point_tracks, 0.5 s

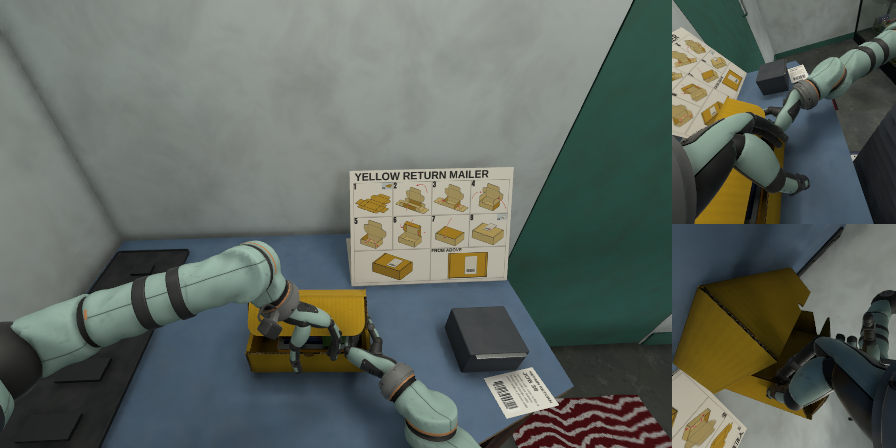R 47 193 616, 0 -65 76, -100 -5 -5, 0, tips 13 24 104, 17 33 102, 4 35 104. L -34 226 520, 1 97 23, -85 13 -52, 52, tips 13 -7 104, 17 -71 105, 3 -72 105. Base. Head 0 35. Camera 1449, 0 -78 -63
0: (363.1, 383.9, 0.525)
1: (363.9, 320.8, 0.616)
2: (353.8, 320.4, 0.615)
3: (0.013, 0.024, 0.104)
4: (0.017, 0.033, 0.102)
5: (0.004, 0.035, 0.104)
10: (313.0, 292.6, 0.492)
11: (295.1, 366.9, 0.501)
12: (333.1, 351.5, 0.538)
13: (0.013, -0.007, 0.104)
14: (0.017, -0.071, 0.105)
15: (0.003, -0.072, 0.105)
base: (0.000, 0.000, 0.000)
head: (0.002, 0.612)

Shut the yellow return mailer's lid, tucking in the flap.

0: (363.2, 385.1, 0.524)
1: (363.9, 321.7, 0.615)
2: (353.8, 321.3, 0.614)
3: (0.017, 0.053, 0.092)
4: (0.014, 0.016, 0.090)
5: (0.005, 0.026, 0.097)
10: (315.4, 311.2, 0.459)
11: (300.3, 378.2, 0.496)
12: (333.7, 351.5, 0.539)
15: (0.001, -0.074, 0.105)
base: (0.000, 0.000, 0.001)
